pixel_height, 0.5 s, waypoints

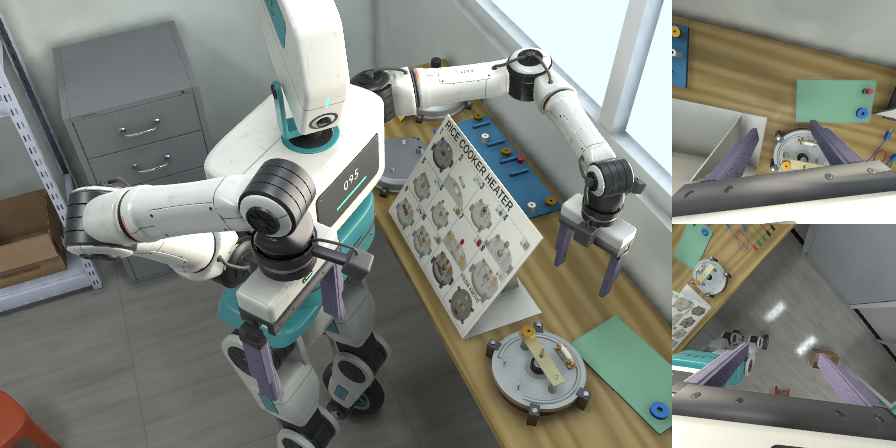R -87 749 507, 0 100 0, -54 0 -84, 128. L 419 1124 908, 0 100 0, 65 0 -76, 95. Base. Camera 1299, -4 72 69, 100 6 0

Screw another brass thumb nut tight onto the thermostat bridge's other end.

R301345550 L554209162500458500500
